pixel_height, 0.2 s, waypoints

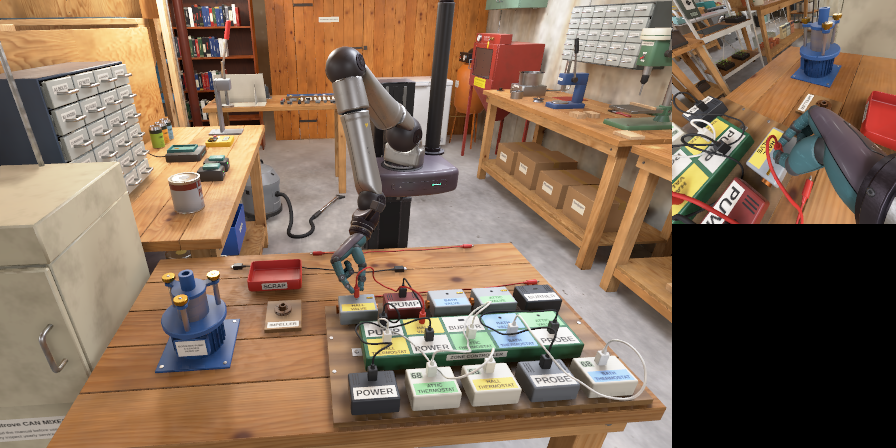R 40 584 807, 26 76 -60, -94 7 -32, 2, tips 16 35 124, 16 57 125, 7 45 62, -10 42 56, -22 42 51. Base. Camera 670, -1 45 89, 100 1 0

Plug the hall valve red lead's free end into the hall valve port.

R355288080500502499498t502529487i506471485m500500501r500500500l501498501 B500500500
